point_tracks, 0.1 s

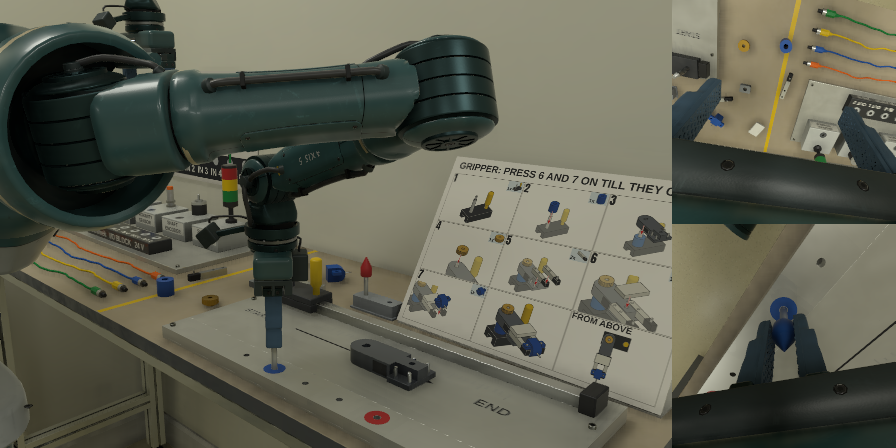R -82 146 843, -1 97 24, -10 -24 97, 19. L -322 -207 1102, 0 97 23, -71 -16 68, 110. Base. Camera 388, 0 -97 -23
0: (271.7, 245.8, 0.814)
1: (273.0, 339.1, 0.824)
2: (272.8, 327.2, 0.861)
10: (144.2, 31.6, 1.074)
11: (130.5, 102.5, 1.146)
12: (169.2, 105.1, 1.057)
base: (0.000, 0.000, 0.000)

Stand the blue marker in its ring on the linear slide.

0: (272.2, 246.0, 0.813)
1: (273.1, 342.0, 0.815)
2: (272.8, 324.7, 0.870)
